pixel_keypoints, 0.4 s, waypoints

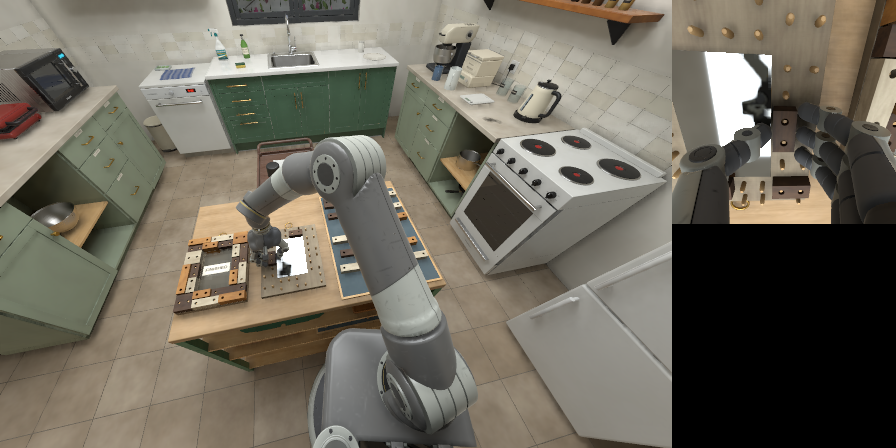R -256 125 883, -5 63 78, -98 12 -16, 29, tips 0 -27 176, 30 25 178, 0 25 179, -30 25 178. Base. Camera 814, 0 -63 -78

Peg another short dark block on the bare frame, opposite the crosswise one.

R434513465449540468430541470t500490500i500511500m500511500r500511500 B500500500
